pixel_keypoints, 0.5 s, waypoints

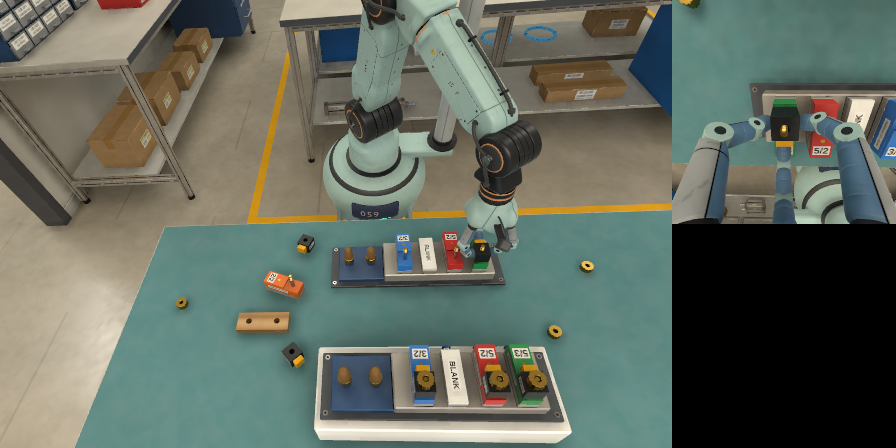R 302 46 809, 11 66 74, -84 -33 42, 30, tips 0 -22 146, 21 13 146, -20 11 146. Base. Camera 758, -8 -65 -76

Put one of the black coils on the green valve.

R654472499657539497629524502t500495500i503501500m496503500 B500500500
